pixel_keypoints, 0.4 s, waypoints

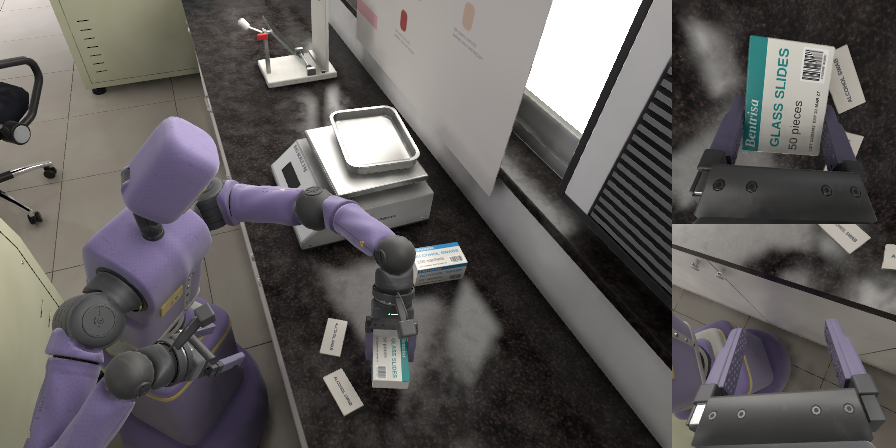R -194 204 809, 51 -3 86, 73 53 -42, 68. L 92 221 818, -2 96 27, -100 -3 3, 60. Camera 819, 0 -70 -71

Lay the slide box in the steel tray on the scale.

R328706500 L539547453520654448564646461
